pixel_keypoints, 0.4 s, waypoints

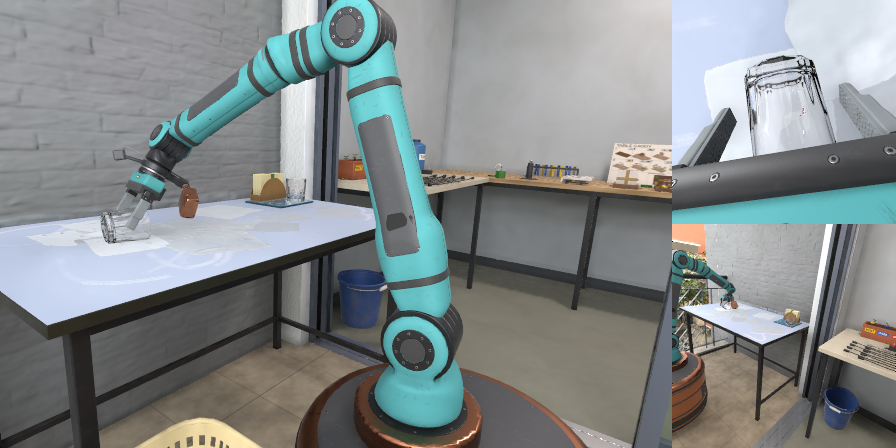R -514 -10 985, -44 88 -18, -66 -18 73, 110. Base. Camera 1015, 4 -98 -20

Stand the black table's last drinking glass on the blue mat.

R312440499 B500500500
